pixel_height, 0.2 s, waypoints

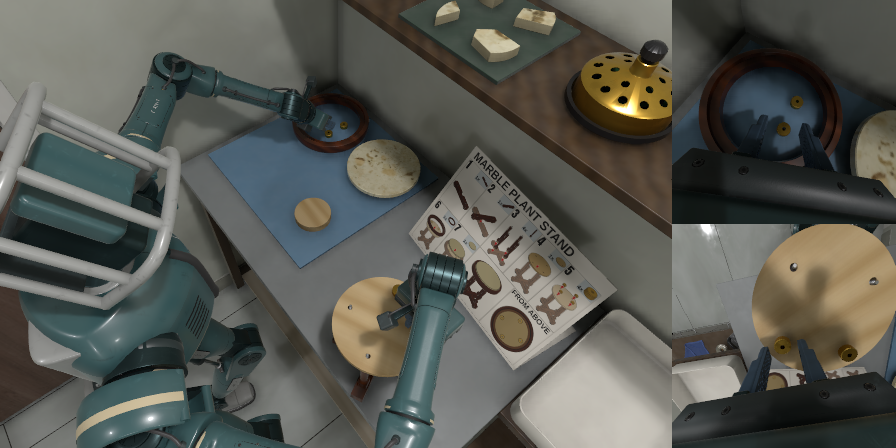R 149 825 318, -1 100 -1, -64 1 77, 38. L -41 999 1040, 40 76 52, 80 0 -60, 44. Base. Camera 1073, -1 83 56, 100 1 0

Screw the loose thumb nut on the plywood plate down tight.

R419331246 L324121070 B500500500
